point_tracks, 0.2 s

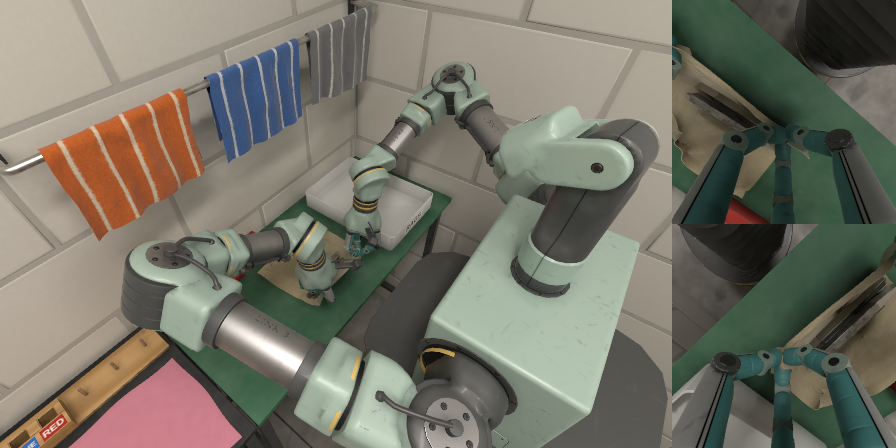R 60 73 963, -6 77 63, -94 -25 21, 1, tips 0 -9 142, 7 2 142, -8 2 142. L -28 162 875, 14 58 80, 50 66 -57, 0, tips 0 9 143, 4 -2 141, -6 -5 143. Base. Camera 1625, -3 -70 -72
0: (362.3, 215.1, 0.888)
1: (361.0, 251.4, 0.961)
2: (353.6, 249.3, 0.966)
3: (0.000, -0.009, 0.142)
4: (0.007, 0.002, 0.142)
5: (-0.008, 0.002, 0.142)
10: (314.0, 265.6, 0.779)
11: (325.3, 292.8, 0.870)
12: (321.3, 286.6, 0.881)
13: (0.000, 0.009, 0.143)
14: (0.004, -0.002, 0.141)
15: (-0.006, -0.005, 0.143)
base: (0.000, 0.000, 0.000)

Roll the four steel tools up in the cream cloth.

0: (361.0, 213.2, 0.884)
1: (363.7, 250.8, 0.956)
2: (348.3, 246.5, 0.965)
3: (0.000, 0.012, 0.128)
4: (-0.022, -0.013, 0.117)
5: (0.020, -0.011, 0.118)
10: (312.2, 263.5, 0.776)
11: (326.6, 295.9, 0.858)
12: (317.1, 280.7, 0.886)
13: (0.000, -0.016, 0.126)
14: (-0.022, 0.012, 0.117)
15: (0.023, 0.014, 0.114)
